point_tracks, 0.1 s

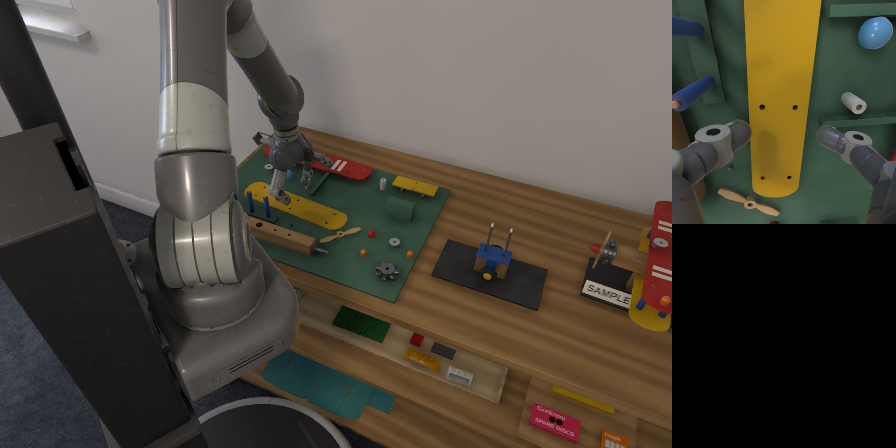R -106 -90 1309, 6 69 72, 52 -64 57, 61, tips 0 -43 168, 30 121 160, 0 42 170, -30 124 158. Base. Camera 1636, -2 -74 -67
0: (288.8, 152.5, 1.223)
1: (285.6, 198.2, 1.286)
2: (303.0, 179.7, 1.333)
3: (0.000, -0.043, 0.168)
4: (0.030, 0.121, 0.160)
5: (0.000, 0.042, 0.170)
6: (-0.030, 0.124, 0.158)
base: (0.000, 0.000, 0.000)

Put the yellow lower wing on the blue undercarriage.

0: (286.8, 151.4, 1.225)
1: (283.7, 197.1, 1.288)
2: (301.1, 178.5, 1.335)
3: (0.000, -0.043, 0.169)
4: (0.030, 0.125, 0.157)
5: (0.000, 0.041, 0.171)
6: (-0.030, 0.125, 0.157)
